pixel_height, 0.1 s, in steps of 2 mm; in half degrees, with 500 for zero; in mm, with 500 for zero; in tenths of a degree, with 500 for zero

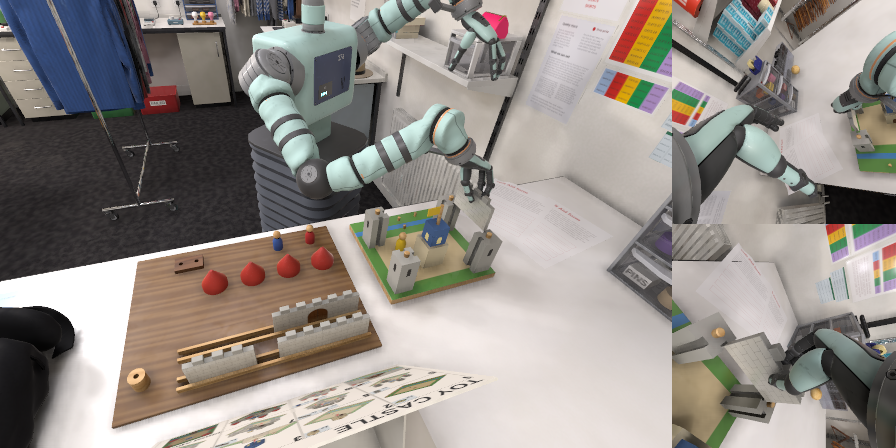R 343 440 627, 17 93 -32, 94 -6 33, 6, tips 13 28 104, 18 46 105, 4 47 105. L 321 212 801, 0 100 0, -82 0 57, 81, tips 13 10 103, 18 -89 104, 3 -90 105. Base. Camera 1567, 2 65 76, 100 -4 0

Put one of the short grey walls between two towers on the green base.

R475196564503498501494t501510497i500494498m500497498 L472070677500500500500 B500500500
